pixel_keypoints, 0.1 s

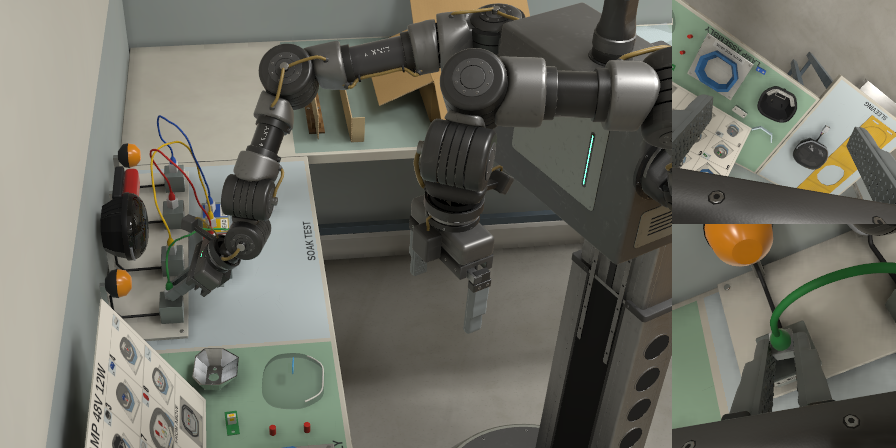R -310 126 1968, -72 51 47, 7 -62 78, 17. L 136 86 1280, -1 78 62, 48 54 -68, 110. Base. Camera 1397, 1 -79 -62

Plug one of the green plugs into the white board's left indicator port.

R381560506339612509341600503 L619488500641648500583557500 B500500500
